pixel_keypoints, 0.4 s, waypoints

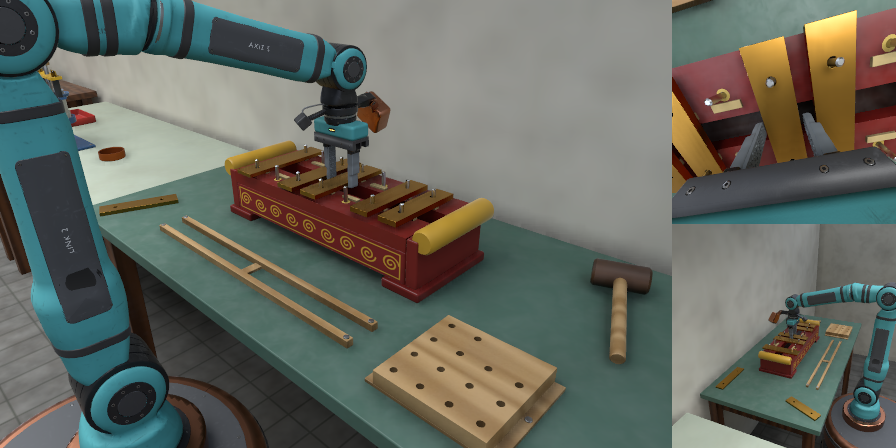R 13 -96 1096, 3 90 43, -70 -29 66, 52. Camera 1280, -3 -90 -43

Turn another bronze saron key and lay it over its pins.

R499318505514409507489399504
